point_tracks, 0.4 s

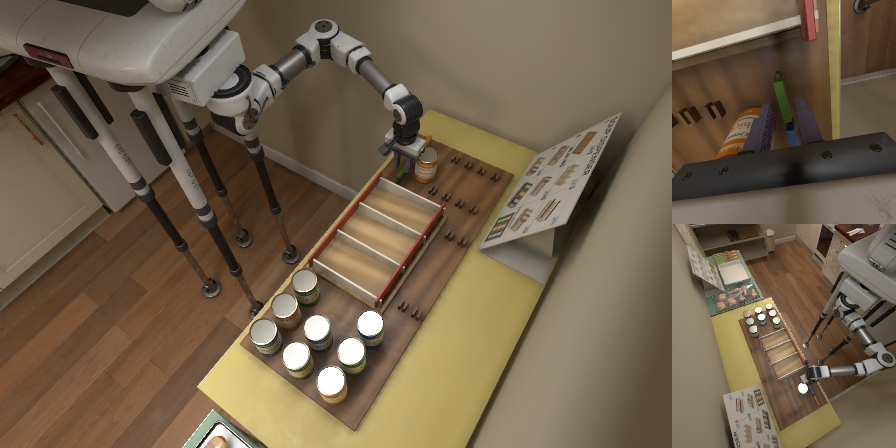R 206 -180 1334, 7 55 83, -81 -45 37, 28. Base. Camera 1093, -6 -55 -83
0: (404.2, 136.9, 1.234)
1: (408.5, 167.9, 1.325)
2: (395.1, 161.6, 1.343)
base: (0.000, 0.000, 0.000)

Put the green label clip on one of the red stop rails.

0: (404.7, 139.7, 1.245)
1: (408.8, 170.4, 1.336)
2: (395.4, 164.2, 1.353)
